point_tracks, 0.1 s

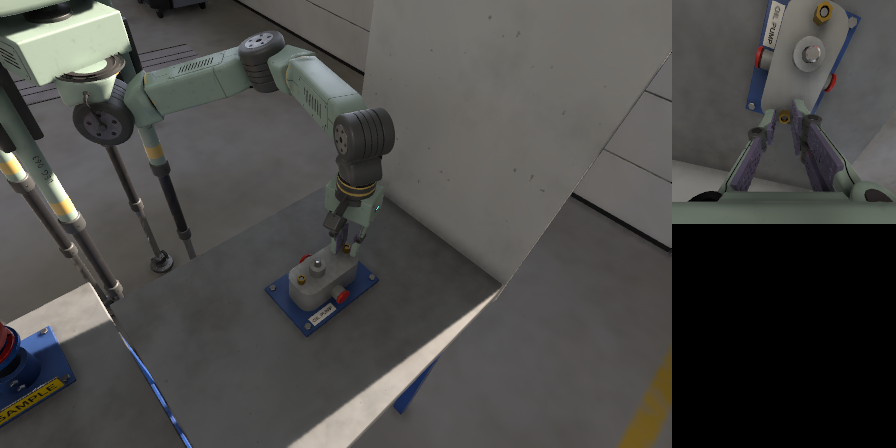R 21 37 739, -7 67 74, -87 -41 28, 20. Base. Camera 1501, 7 -67 -74
0: (353.1, 197.3, 0.650)
1: (355.8, 247.3, 0.733)
2: (337.2, 238.4, 0.744)
base: (0.000, 0.000, 0.000)

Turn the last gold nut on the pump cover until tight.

0: (353.2, 197.3, 0.649)
1: (357.0, 243.5, 0.739)
2: (335.9, 242.3, 0.738)
